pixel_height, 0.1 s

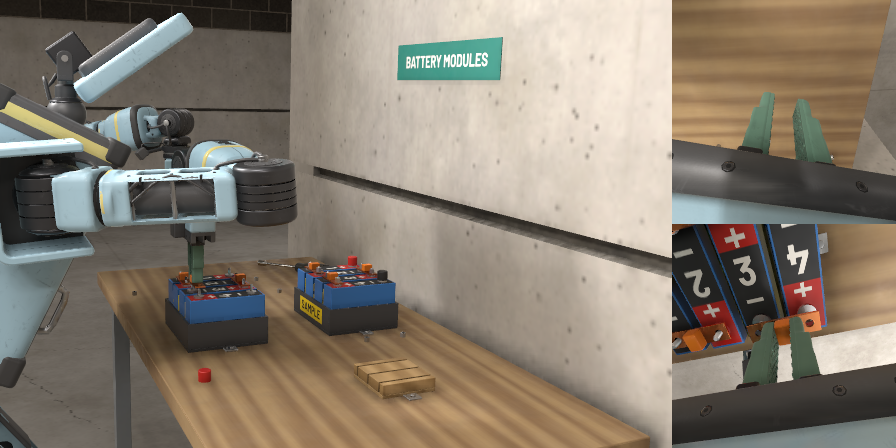R -260 358 1436, 0 100 0, 42 0 -91, 13. L -392 299 1904, 0 100 0, -14 0 99, 20. Base. Camera 495, 0 17 98, 100 -3 0

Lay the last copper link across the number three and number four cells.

R195277130500500500487
